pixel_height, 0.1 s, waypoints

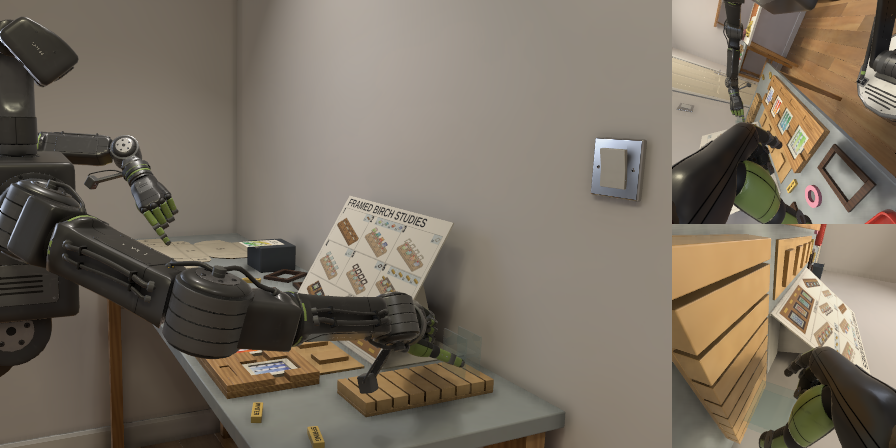R 186 395 1099, 77 49 40, -45 -1 89, 52, tips 15 1 125, 15 93 126, 6 43 74, -10 40 66, -21 39 60. L -388 290 1536, 41 90 16, -35 -1 94, 64, tips 15 7 124, 15 -100 125, 6 -44 75, -10 -40 66, -22 -39 59. Base. Camera 461, 0 16 99, 100 -3 0

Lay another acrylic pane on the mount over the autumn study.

R449356054500500500501t500500500i500500500m500500500l500500500 L162234172500500500499t500500500m500500500r500500500l500500500 B499500500
